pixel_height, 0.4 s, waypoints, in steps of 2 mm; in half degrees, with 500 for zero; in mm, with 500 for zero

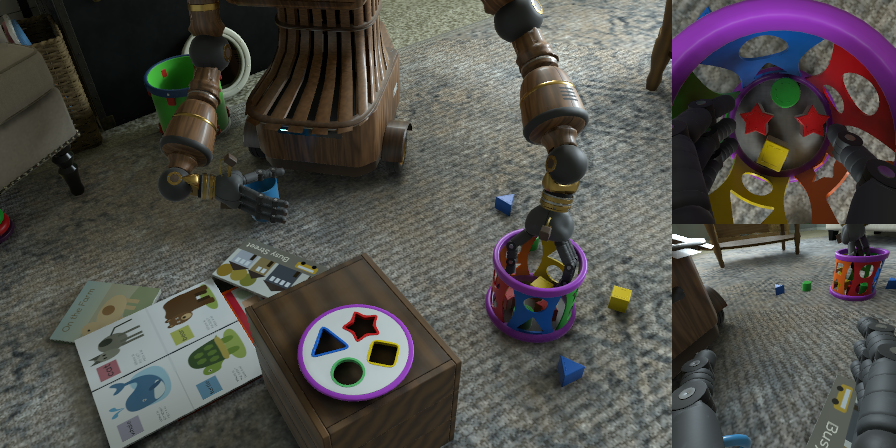R -200 890 1104, 97 24 10, 11 0 -99, 126, tips 0 -75 145, 23 74 147, 0 74 147, -23 74 147. L 337 952 863, -21 91 -37, -86 0 50, 86, tips 0 51 146, 23 -52 146, 0 -53 147, -23 -53 146. Camera 1070, -5 67 74, 100 8 0

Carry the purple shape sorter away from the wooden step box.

R278190090i500500500m500500500 L534273059500500500523t500511500i500488498m500487498r500480496
